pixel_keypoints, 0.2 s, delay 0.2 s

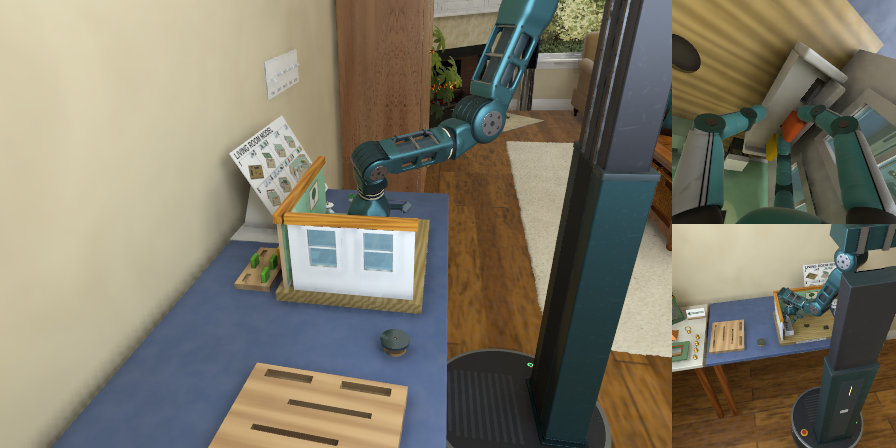R 65 76 1067, -8 95 29, -20 26 -94, 44, tips 0 -33 152, 24 14 155, -25 15 155. Base. Camera 631, -5 -89 -44

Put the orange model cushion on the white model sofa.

R533455494529524498525538491t500501500i505503499m496502499 B500500500
